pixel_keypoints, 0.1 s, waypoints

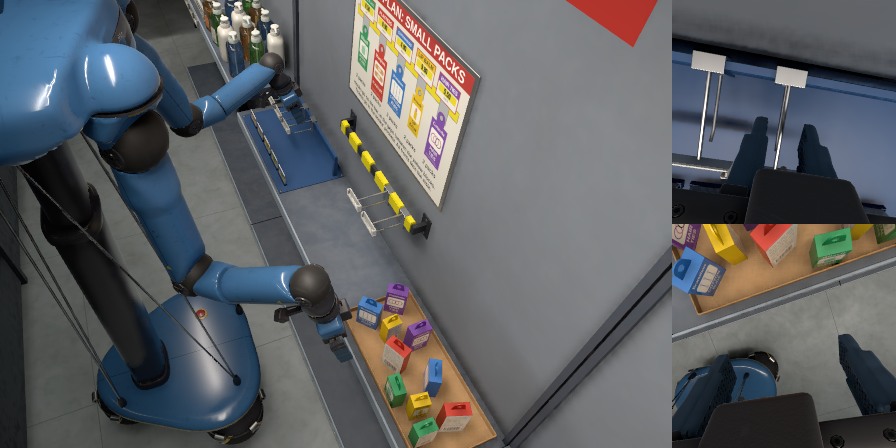R 6 241 1114, 24 58 78, 25 74 -62, 94. L -129 -367 1741, 29 51 81, 38 71 -59, 30. Base. Camera 1988, 4 -65 -76

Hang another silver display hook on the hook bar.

R488626501 L448299500464344500459331500 B500500500
